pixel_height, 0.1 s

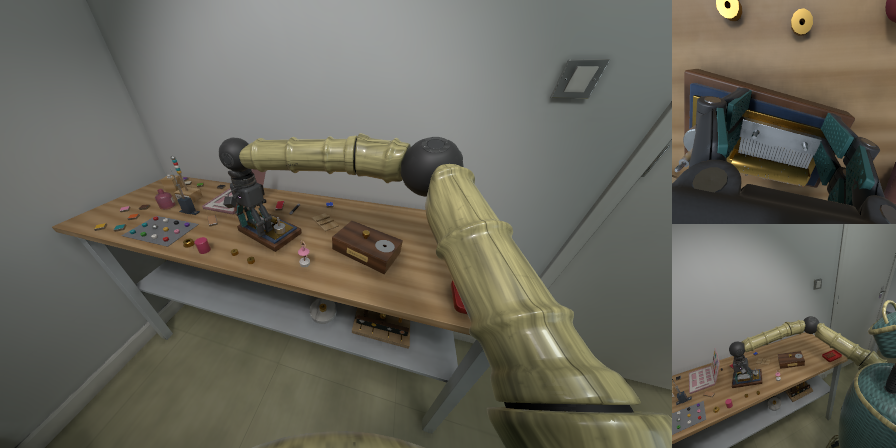R -262 420 598, 1 100 2, -81 0 59, 79. Head -2 35. Camera 468, 0 57 82, 100 0 0

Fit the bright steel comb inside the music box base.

R255224048501500500510
